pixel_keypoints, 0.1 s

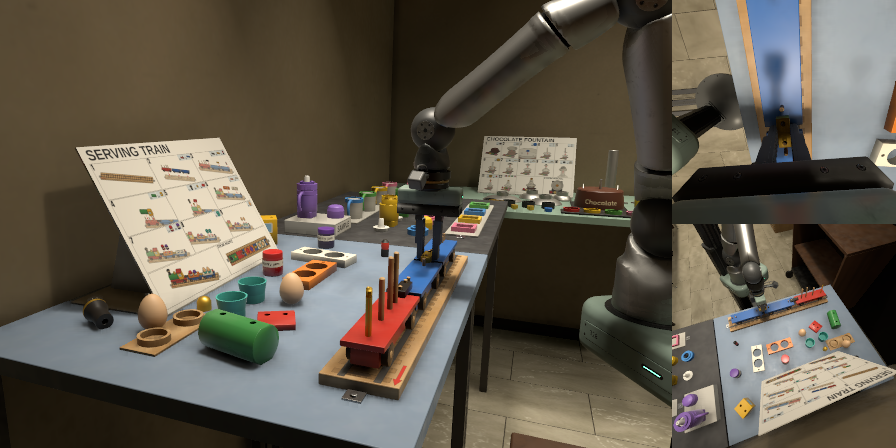R 171 52 965, 0 98 21, -93 -8 35, 17. Camera 318, 1 -98 -20

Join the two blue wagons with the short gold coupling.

R593448501598544502583542499
